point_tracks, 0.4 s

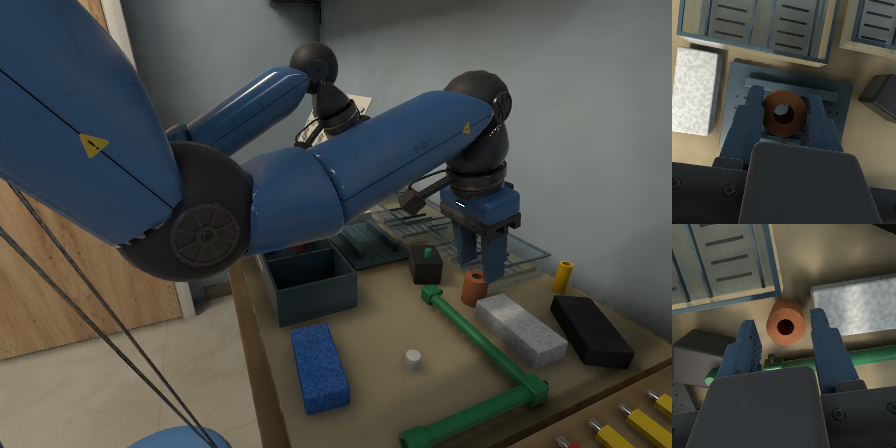R 207 56 491, 24 84 48, 36 39 -85, 42. L 66 -81 647, 45 72 53, 37 39 -84, 33. Base. Camera 347, -2 -91 -42
0: (475.3, 187.4, 0.433)
1: (464.0, 251.7, 0.518)
2: (495.1, 272.5, 0.465)
10: (342.1, 125.3, 0.583)
11: (376.6, 184.3, 0.625)
12: (363.8, 176.5, 0.669)
base: (0.000, 0.000, 0.000)

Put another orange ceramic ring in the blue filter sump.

0: (475.1, 187.4, 0.433)
1: (463.9, 251.7, 0.518)
2: (495.0, 272.5, 0.465)
10: (293.0, 140.4, 0.524)
11: (330.8, 201.6, 0.579)
12: (326.6, 197.7, 0.596)
